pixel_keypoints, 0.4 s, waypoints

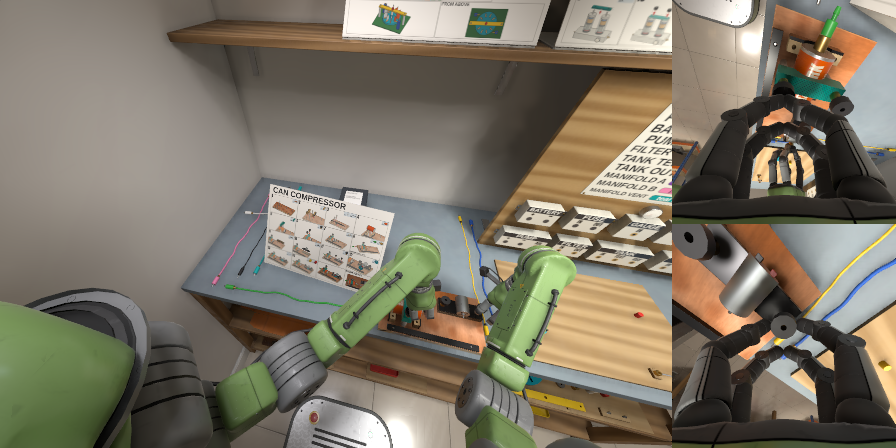R 449 262 688, 0 67 74, 83 -41 37, 26, tips 18 -21 146, 18 21 146, -18 6 147, -18 -9 147. L 222 224 627, 26 64 72, 0 -75 66, 0, tips 18 4 145, 18 -5 146, -18 -5 146, -18 5 146. Base. Camera 758, 0 -67 -74

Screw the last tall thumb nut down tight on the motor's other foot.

R673595516653638497648609529t500493500i500506501m500517500r500485500 L579597516578621512580632512t500483492i500527486m500524486r500476486 B500500500
